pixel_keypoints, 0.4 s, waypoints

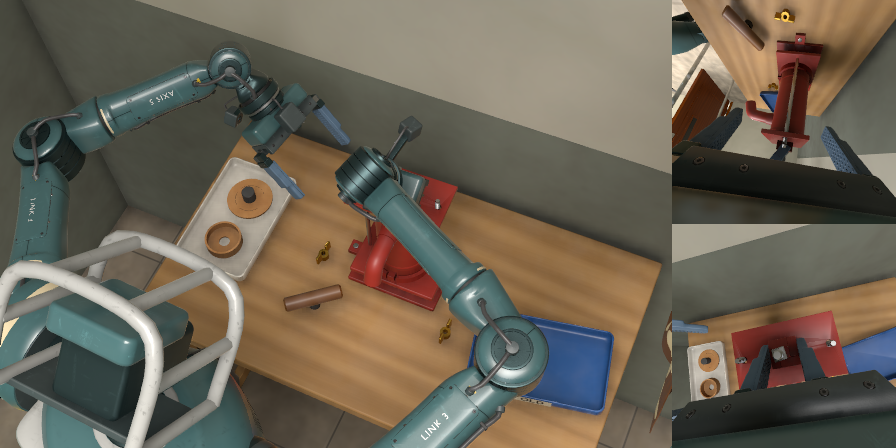R 97 -55 1496, 29 4 96, 90 32 -28, 36. L -26 -93 1550, 63 69 36, 59 -72 36, 110. Base. Camera 1532, -9 -50 -86

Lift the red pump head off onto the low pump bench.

R542424488556432486569438493 L432326500 B500500500
